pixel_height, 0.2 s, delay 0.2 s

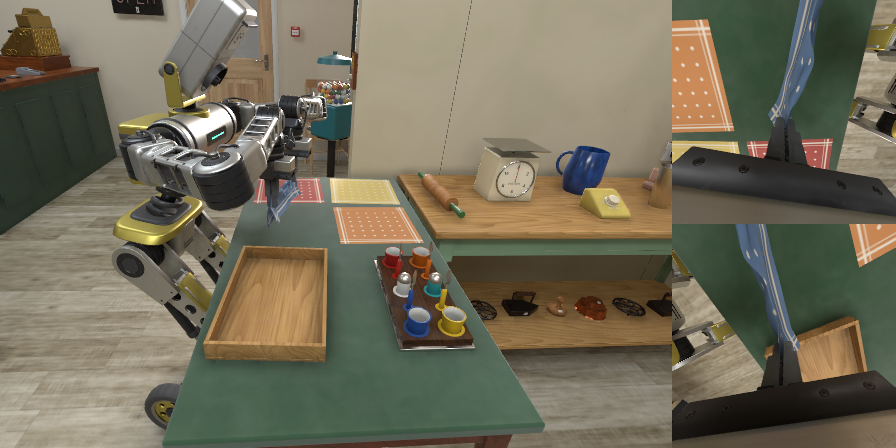R -148 397 870, 0 100 -1, 99 0 -17, 2. L -117 398 1058, 0 100 0, -99 0 16, 2. Base. Camera 543, 2 46 89, 100 -4 0

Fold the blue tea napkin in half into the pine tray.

R272201145500500500498 L291176145500500500498 B500500487
